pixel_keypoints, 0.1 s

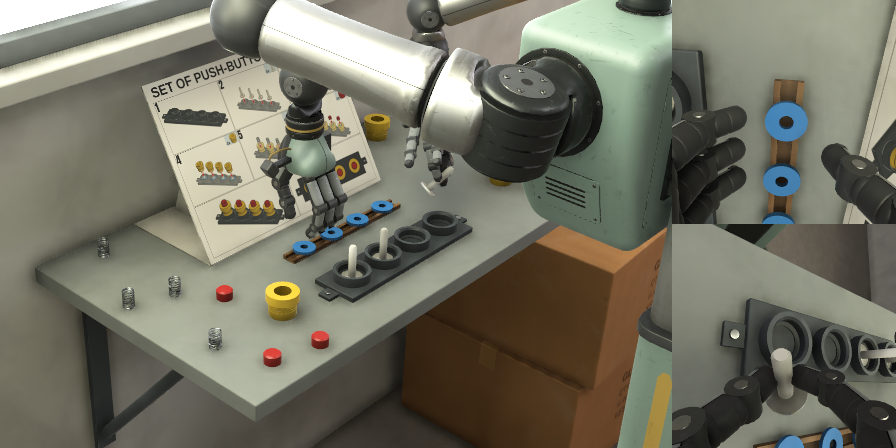R 178 -86 1921, 6 95 -31, -42 -26 -87, 6, tips 0 -13 144, 23 78 145, 0 11 146, -23 86 142. L -49 -12 1797, -1 88 48, -74 -33 59, 50, tips 0 34 145, 23 -33 146, 0 -34 147, -23 -33 146. Base. Camera 942, 3 -87 -49

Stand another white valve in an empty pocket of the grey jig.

R596334497605431493599426497t500510496i500500499m500484493r500501500 L468386500453476500484498500t500500500i500500500m500499500r500500500 B500500500
